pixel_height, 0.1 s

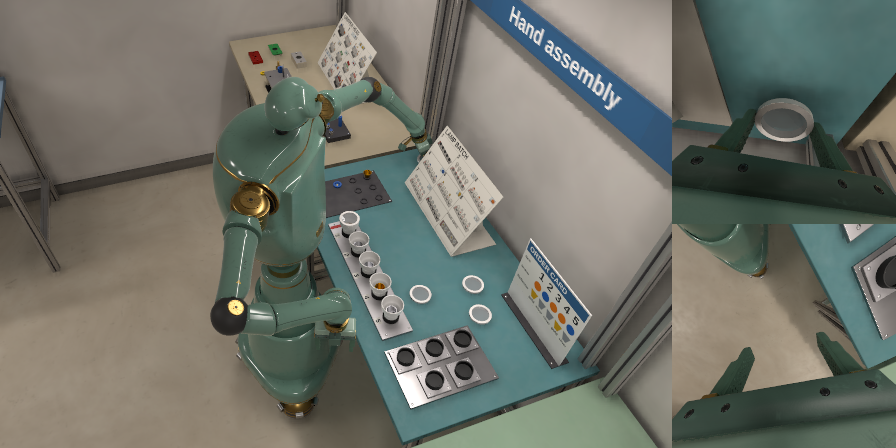R 17 1393 811, -1 100 0, 100 1 -5, 85. L 409 1512 1799, 34 94 8, -22 0 97, 74. Base. Camera 1547, 1 73 68, 100 -2 0

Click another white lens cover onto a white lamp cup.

R334345155 L422150073499515501494 B500500500
